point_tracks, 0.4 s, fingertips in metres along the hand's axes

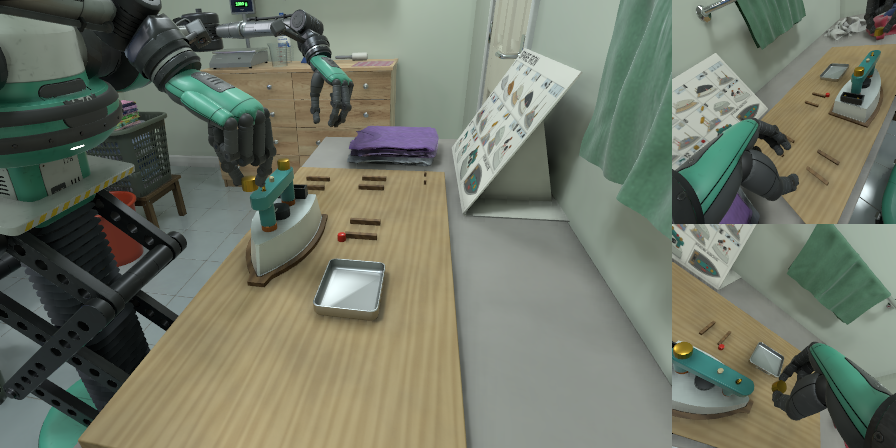R -113 -62 501, 8 88 46, 96 6 -28, 7, tips 15 31 124, 15 61 125, 7 45 62, -10 42 56, -22 41 51. L -23 -235 865, -13 95 29, -74 -29 60, 36, tips 15 -21 125, 24 -73 126, 7 -72 126, -10 -40 66, -21 -39 59. Base. Camera 364, -4 -88 -48
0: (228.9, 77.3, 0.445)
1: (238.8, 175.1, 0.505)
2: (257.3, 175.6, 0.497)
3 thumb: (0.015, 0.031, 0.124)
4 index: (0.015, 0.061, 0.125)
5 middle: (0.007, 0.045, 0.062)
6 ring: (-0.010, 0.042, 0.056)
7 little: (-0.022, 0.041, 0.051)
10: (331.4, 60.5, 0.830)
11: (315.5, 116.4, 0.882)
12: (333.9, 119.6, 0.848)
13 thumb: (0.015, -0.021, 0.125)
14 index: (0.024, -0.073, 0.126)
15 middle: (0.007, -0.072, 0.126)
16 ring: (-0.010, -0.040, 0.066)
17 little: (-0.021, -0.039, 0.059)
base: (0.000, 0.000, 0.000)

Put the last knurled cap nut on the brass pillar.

0: (242.2, 64.9, 0.489)
1: (252.0, 156.3, 0.547)
2: (265.8, 155.4, 0.545)
3 thumb: (0.017, 0.049, 0.118)
4 index: (0.018, 0.044, 0.119)
6 ring: (-0.011, 0.042, 0.056)
7 little: (-0.021, 0.041, 0.052)
10: (331.5, 60.5, 0.830)
11: (315.6, 116.4, 0.882)
12: (334.0, 119.5, 0.848)
14 index: (0.024, -0.073, 0.125)
17 little: (-0.021, -0.039, 0.060)
